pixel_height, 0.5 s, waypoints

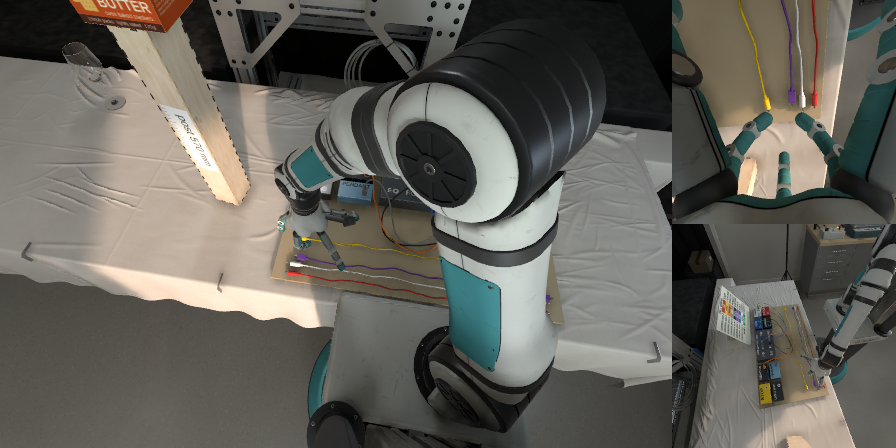R -58 711 345, 5 100 -1, -94 4 -35, 135, tips 0 -118 127, 112 -37 129, 13 18 147, -50 70 147, -22 -7 147. Base. Camera 869, 0 88 47, 100 0 0

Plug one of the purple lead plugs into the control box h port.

R300248092500491501501t500500500m500500501r500499500l500500500 B500500500
